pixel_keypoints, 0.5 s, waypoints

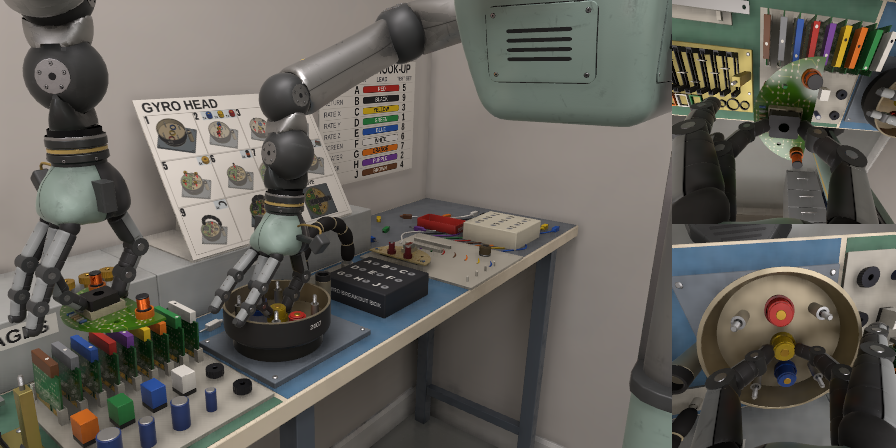R -90 125 855, -8 98 19, -66 9 -75, 20, tips 0 -19 144, 23 93 137, 0 18 146, -23 101 130. L -265 75 619, 1 96 29, 64 -23 73, 28, tips 0 24 144, 23 -77 145, 0 -22 146, -23 -80 145. Base. Camera 427, 0 -96 -28

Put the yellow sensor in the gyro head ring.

R446508501451616503430625499t500499500i500501500m500501500r500500501 L248442500277592491250605509t500486496i500500500m500523491r500500500 B500500500
